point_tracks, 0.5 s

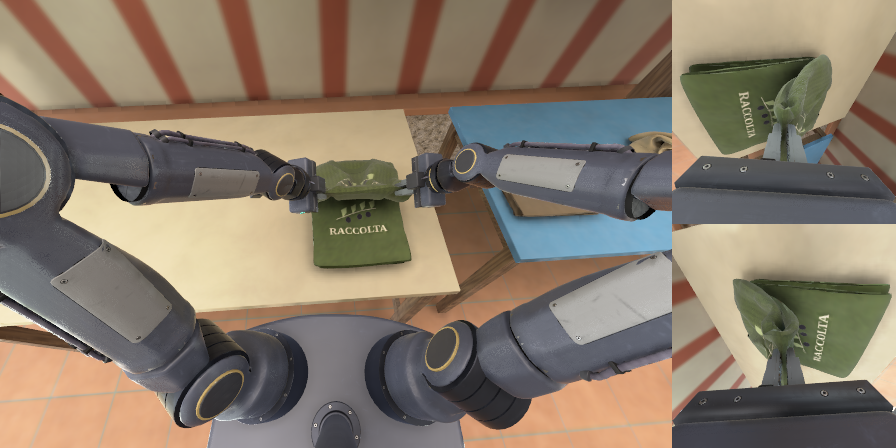R 161 -87 669, -40 6 91, 6 100 -4, 7. L -37 -77 662, 35 3 94, -5 -100 5, 8. Base. Camera 732, 0 -52 -86
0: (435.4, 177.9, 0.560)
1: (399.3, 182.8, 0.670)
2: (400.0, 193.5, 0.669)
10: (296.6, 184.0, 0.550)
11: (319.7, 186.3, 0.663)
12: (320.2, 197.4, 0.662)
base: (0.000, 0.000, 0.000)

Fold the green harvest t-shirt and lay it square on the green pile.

0: (434.1, 194.4, 0.567)
1: (399.5, 198.0, 0.679)
2: (400.2, 207.7, 0.677)
10: (299.2, 201.2, 0.558)
11: (320.7, 201.9, 0.672)
12: (321.2, 212.0, 0.671)
